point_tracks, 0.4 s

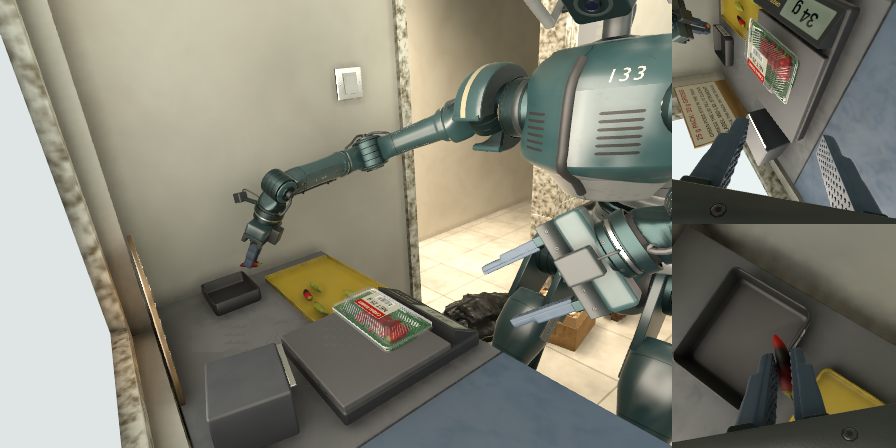R -206 89 932, -39 83 41, 22 -34 91, 13. L 216 86 483, -63 47 62, 41 88 -25, 60. Base. Camera 438, -12 -94 -32
0: (265.3, 218.4, 0.883)
1: (246.8, 262.6, 0.917)
2: (252.6, 256.7, 0.947)
10: (609.0, 250.2, 0.409)
11: (524.0, 321.2, 0.473)
12: (490.6, 262.5, 0.493)
base: (0.000, 0.000, 0.000)

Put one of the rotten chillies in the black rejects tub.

0: (241.6, 224.1, 0.882)
1: (222.8, 270.5, 0.902)
2: (225.9, 264.9, 0.931)
10: (608.8, 250.1, 0.409)
11: (524.0, 321.1, 0.473)
12: (490.5, 262.4, 0.493)
